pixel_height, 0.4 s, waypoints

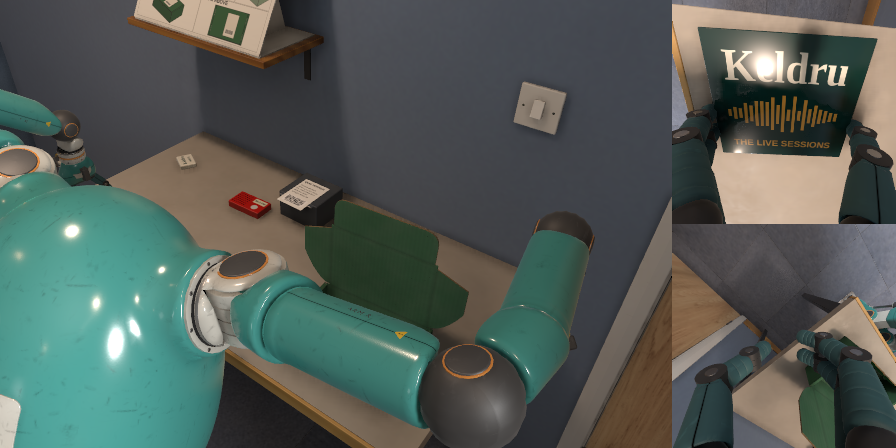R 296 680 560, 1 100 0, -97 1 -23, 28, tips 0 -23 146, 12 22 147, -12 22 146. L -614 860 1175, 0 100 0, 57 0 82, 126, tips 0 77 144, 12 -77 144, -12 -78 144. Base. Camera 871, 1 61 79, 100 -2 0

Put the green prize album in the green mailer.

R521358192500500500501t500500500i500500500m500500500 L086205020500500500496t500471508i500525507m500524507
